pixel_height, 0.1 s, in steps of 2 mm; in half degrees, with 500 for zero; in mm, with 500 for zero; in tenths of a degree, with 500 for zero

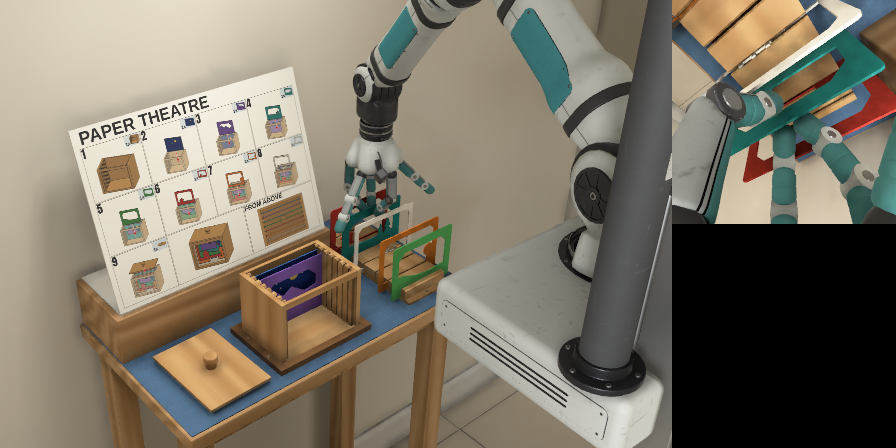R 82 840 1433, 0 100 0, -64 0 77, 14, tips 0 -15 147, 113 -37 129, 9 12 147, -9 12 147, -113 -37 129. Base. Camera 1757, 1 52 85, 100 -1 0

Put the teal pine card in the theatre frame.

R372206459500500500499t500501500i500500500m499499500r501499500l501500500 B500500500
